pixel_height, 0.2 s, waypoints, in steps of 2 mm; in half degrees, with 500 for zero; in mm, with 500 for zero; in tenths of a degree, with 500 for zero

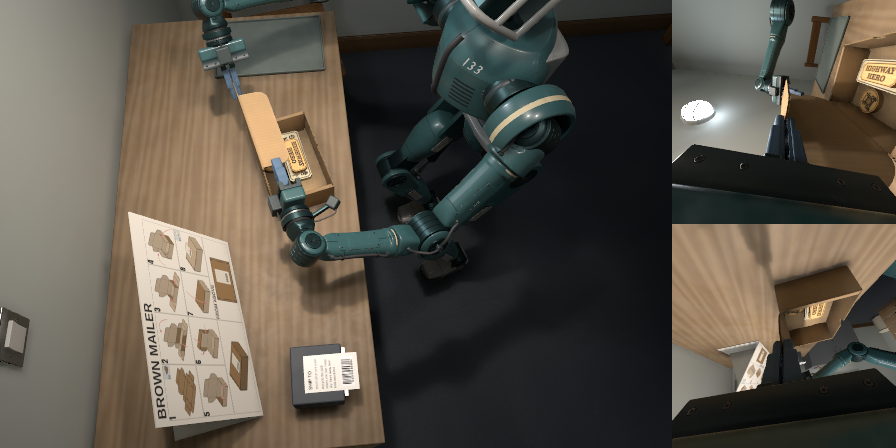R -249 1060 831, 25 73 -63, 94 -2 34, 2. L -133 1003 593, -34 0 94, -14 99 -5, 2. Base. Camera 2083, 0 91 41, 100 0 0

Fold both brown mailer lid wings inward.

R236093511501500499498 L275166537489499527499 B500500500
